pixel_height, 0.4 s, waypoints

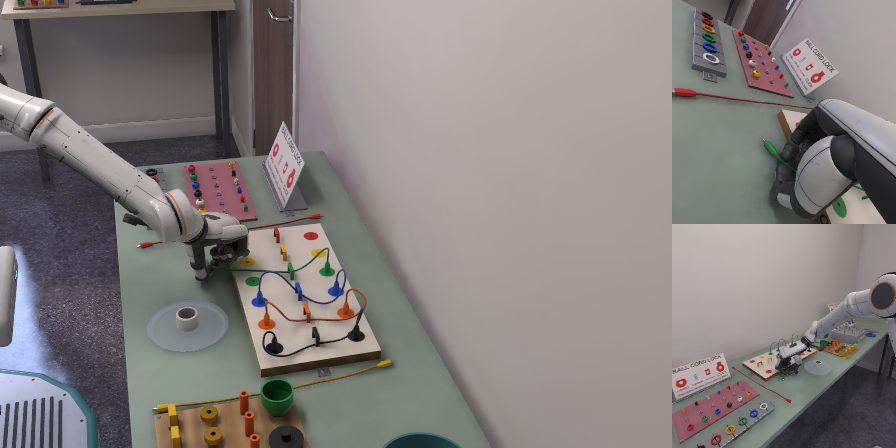R -225 996 1384, 5 99 13, 40 -14 91, 0, tips 24 52 155, 26 78 157, 9 62 105, -14 57 94, -30 56 84. Base. Camera 1002, 2 53 85, 100 -4 0

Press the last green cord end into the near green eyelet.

R213269005t500506500i501493499m500499500r500500500l501500500 B500500500
